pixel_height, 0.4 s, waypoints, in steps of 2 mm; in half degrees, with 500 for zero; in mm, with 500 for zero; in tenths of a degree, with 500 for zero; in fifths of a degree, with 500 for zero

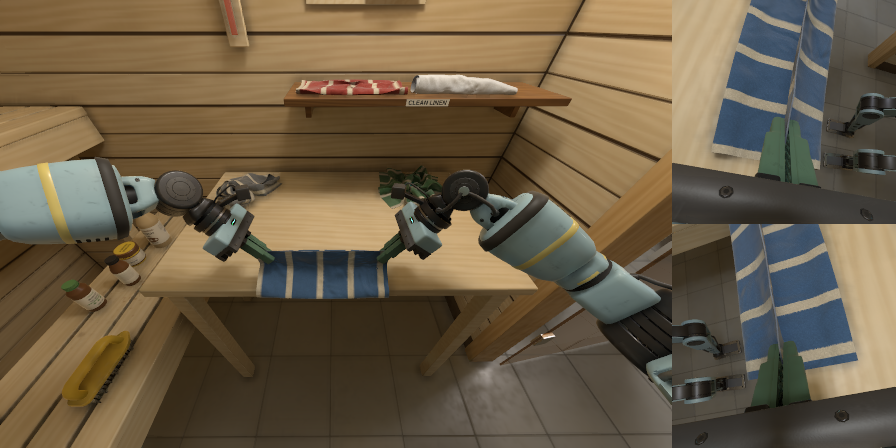R 105 388 325, -59 81 -5, 0 7 100, 2. L -152 389 325, 64 76 -5, 0 -6 -100, 2. Base. Head 0 42. Camera 1263, 0 67 74, 100 0 0

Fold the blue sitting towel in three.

R380254430471499498498 L270254430471501508498 B500500500 E499500
